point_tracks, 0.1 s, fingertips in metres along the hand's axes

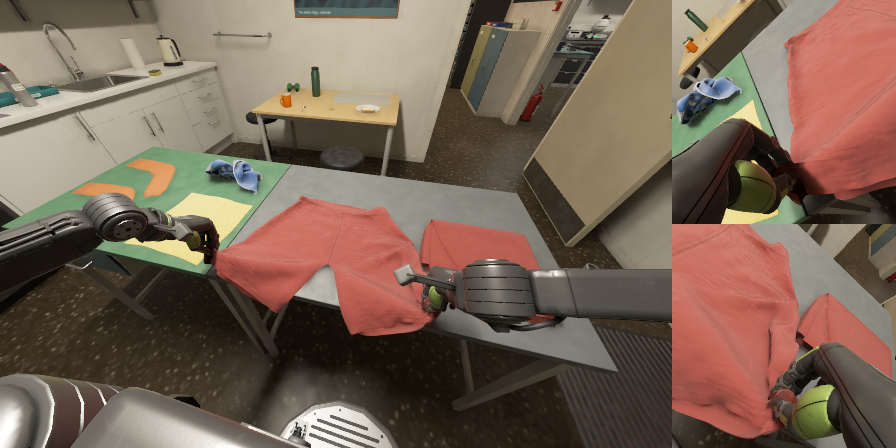R 197 174 471, -3 80 60, 25 -57 78, 0, tips 15 45 121, 23 58 126, 5 60 125, -13 53 122, -28 54 109. L -328 71 578, -1 75 66, -26 64 -73, 0, tips 16 -47 121, 22 -60 126, 3 -55 125, -12 -51 122, -27 -53 109. Base. Head 15 44. Camera 1333, 0 -72 -69
0: (447.7, 266.8, 0.399)
1: (429.0, 310.2, 0.463)
2: (428.2, 302.0, 0.478)
3 thumb: (0.015, 0.045, 0.121)
4 index: (0.023, 0.058, 0.126)
5 middle: (0.005, 0.060, 0.125)
6 ring: (-0.013, 0.053, 0.122)
7 little: (-0.028, 0.054, 0.109)
10: (188.2, 214.5, 0.499)
11: (205.0, 253.4, 0.571)
12: (210.3, 247.8, 0.585)
13 thumb: (0.016, -0.047, 0.121)
14 index: (0.022, -0.060, 0.126)
15 middle: (0.003, -0.055, 0.125)
16 ring: (-0.012, -0.051, 0.122)
17 little: (-0.027, -0.053, 0.109)
base: (0.000, 0.000, 0.000)
head: (0.262, 0.763)

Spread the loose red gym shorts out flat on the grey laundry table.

0: (448.1, 268.3, 0.399)
1: (429.4, 311.6, 0.462)
2: (428.7, 303.4, 0.478)
3 thumb: (0.020, 0.076, 0.102)
4 index: (0.019, 0.034, 0.115)
5 middle: (0.005, 0.047, 0.119)
6 ring: (-0.013, 0.052, 0.121)
10: (187.5, 215.4, 0.498)
11: (204.4, 254.4, 0.570)
12: (209.6, 248.8, 0.585)
13 thumb: (0.021, -0.078, 0.101)
14 index: (0.019, -0.033, 0.114)
15 middle: (0.004, -0.045, 0.119)
17 little: (-0.027, -0.054, 0.109)
